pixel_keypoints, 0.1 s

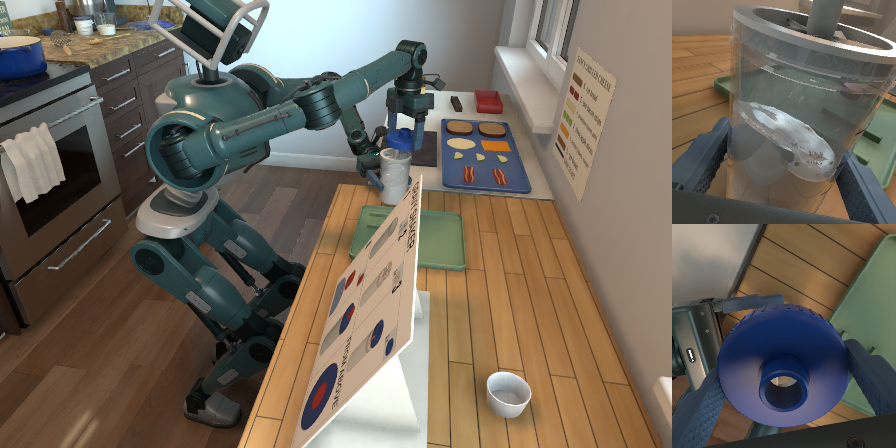R 175 -219 1260, 0 86 51, 52 44 -73, 91. L 158 -111 1329, 42 63 -66, -90 23 -36, 77. Base. Camera 643, 1 -86 -52

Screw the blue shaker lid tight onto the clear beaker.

R570302500555363497579381503 L536403501542443503570434501 B500500500
